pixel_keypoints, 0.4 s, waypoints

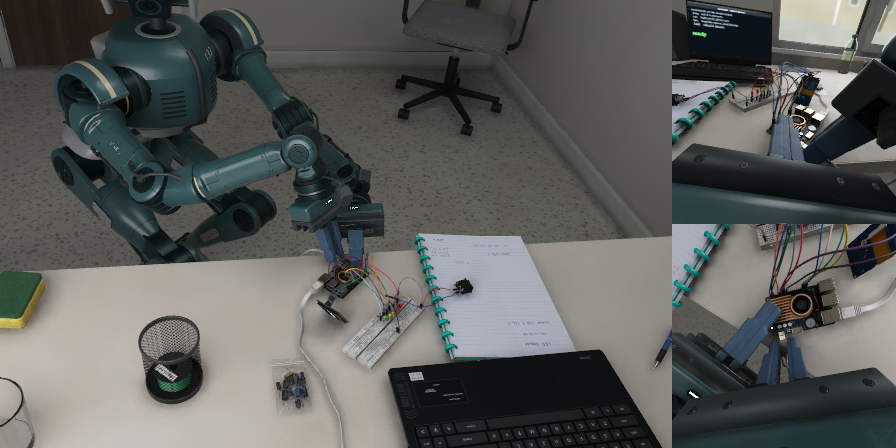R -4 53 1129, 25 88 40, -60 47 -65, 11. L 38 62 1109, 3 71 -71, -100 5 2, 0. Camera 775, 9 -77 -64

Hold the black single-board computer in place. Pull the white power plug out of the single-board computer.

R474451506494533503488541509 L517490506513561509524560509
